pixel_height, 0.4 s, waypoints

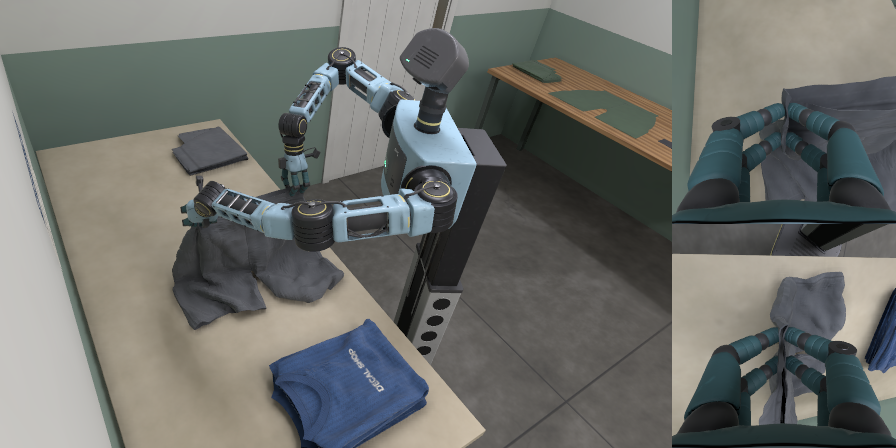R -26 903 1232, 11 98 -16, 52 -20 -83, 0, tips 18 -9 128, 19 7 127, -19 7 128, -19 -8 128. L -302 903 1056, -34 77 54, 90 11 41, 0, tips 19 9 128, 19 -6 127, -19 -8 128, -19 7 128. Base. Camera 1148, 7 64 77, 99 -12 0

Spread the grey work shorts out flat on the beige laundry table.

R299195245499500500500t500525484i500466472m500464470r500537470 L199222247500500500500t500475484i500534473m500535471r500464471 B510481499
